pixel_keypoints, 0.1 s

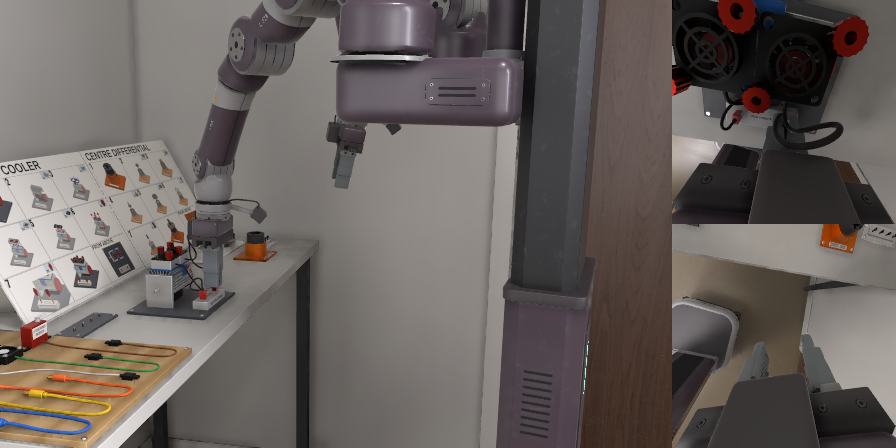R 10 -98 1443, -19 91 38, -11 -40 91, 43. L -237 107 1311, -4 98 19, 19 -18 97, 6. Base. Camera 1159, 1 -98 -19

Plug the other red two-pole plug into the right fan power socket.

R515349500 L377490498378580496375584500
